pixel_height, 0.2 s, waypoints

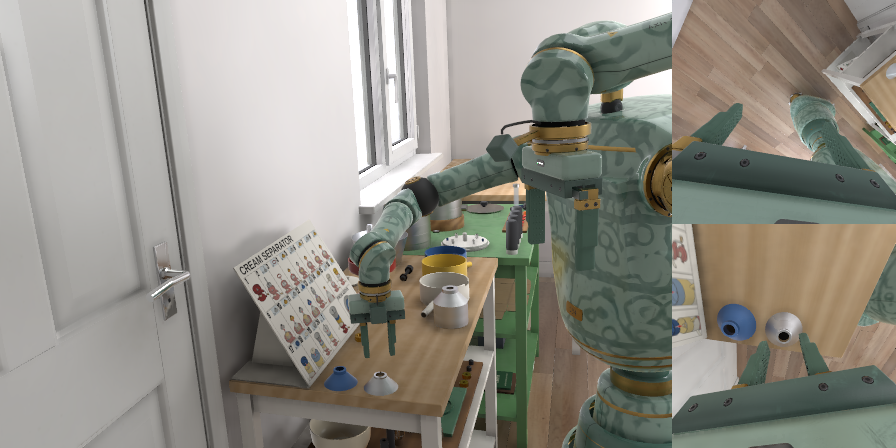R 46 582 1233, 0 100 0, 100 0 4, 42. L 259 238 763, 0 100 0, -16 0 99, 110. Base. Camera 662, -2 24 97, 100 8 0

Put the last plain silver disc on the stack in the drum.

R378356068500500501500 L558245424 B500500500
